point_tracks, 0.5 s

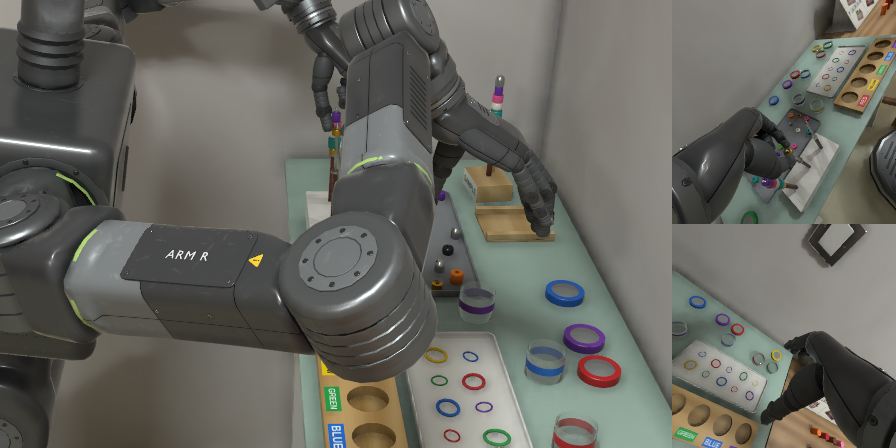R 142 -9 1123, -4 88 48, 100 0 8, 96, tips 15 -12 123, 21 106 124, 4 106 125, -13 107 122, -28 104 102. L 3 -138 1551, -11 93 34, -90 -24 37, 4, tips 15 -33 124, 16 -59 126, 6 -44 73, -10 -41 63, -22 -39 58. Base. Camera 1584, 4 -87 -48
0: (490.3, 102.8, 1.065)
1: (419.8, 213.5, 1.118)
2: (533.8, 213.9, 1.128)
3: (0.015, -0.012, 0.123)
4: (0.021, 0.106, 0.124)
5: (0.004, 0.106, 0.125)
6: (-0.013, 0.107, 0.122)
7: (-0.028, 0.104, 0.102)
10: (347.1, 37.9, 1.510)
11: (329.3, 121.8, 1.555)
12: (344.6, 125.4, 1.547)
13: (0.015, -0.033, 0.124)
14: (0.016, -0.059, 0.126)
15: (0.006, -0.044, 0.073)
16: (-0.010, -0.041, 0.063)
17: (-0.022, -0.039, 0.058)
base: (0.000, 0.000, 0.000)

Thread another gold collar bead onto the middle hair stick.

0: (490.1, 102.8, 1.065)
1: (419.7, 213.5, 1.118)
2: (533.8, 213.9, 1.128)
10: (345.3, 73.9, 1.535)
11: (328.6, 155.7, 1.580)
12: (342.0, 159.1, 1.572)
13: (0.015, -0.035, 0.124)
14: (0.015, -0.057, 0.125)
15: (0.006, -0.044, 0.072)
17: (-0.021, -0.039, 0.058)
